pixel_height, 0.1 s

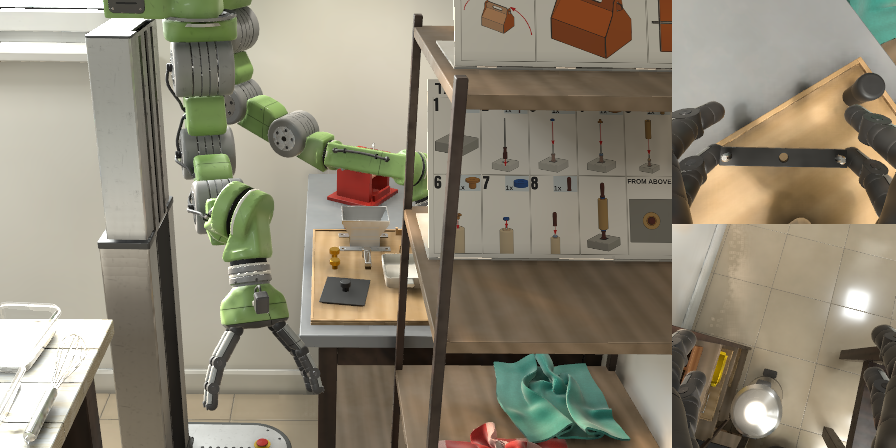R -92 655 918, 13 87 -48, -96 -1 -29, 126, tips 18 -74 147, 18 74 147, -18 74 147, -18 -74 147. L 293 799 1591, 45 85 -28, -53 0 -85, 89, tips 18 53 147, 18 -53 147, -18 -56 146, -18 56 146. Base. Camera 869, 1 40 92, 100 -2 0

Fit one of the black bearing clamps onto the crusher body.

R262390214i500500500m500500500r500500500 L461248123506505498501t500500500i500500500m500508501r500492501 B500500500
